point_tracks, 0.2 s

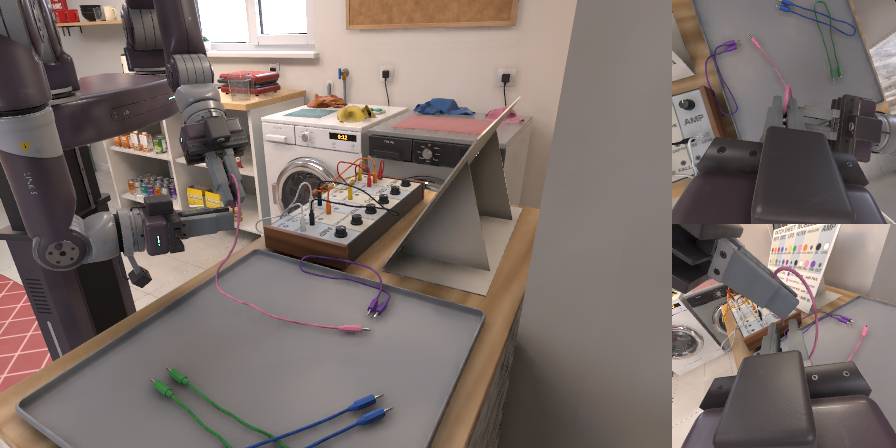R -181 -9 703, 86 -14 49, 51 35 -79, 15. L -163 -45 690, 36 91 -18, -85 24 -47, 9. Base. Camera 1286, -3 -91 -42
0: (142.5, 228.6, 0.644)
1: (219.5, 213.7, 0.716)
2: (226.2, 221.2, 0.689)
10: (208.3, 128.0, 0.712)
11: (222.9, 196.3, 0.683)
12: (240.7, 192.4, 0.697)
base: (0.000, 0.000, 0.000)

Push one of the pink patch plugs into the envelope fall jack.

0: (123.5, 218.2, 0.640)
1: (207.1, 213.9, 0.701)
2: (209.5, 220.2, 0.670)
10: (220.7, 123.9, 0.725)
11: (238.9, 190.2, 0.699)
12: (250.7, 187.5, 0.709)
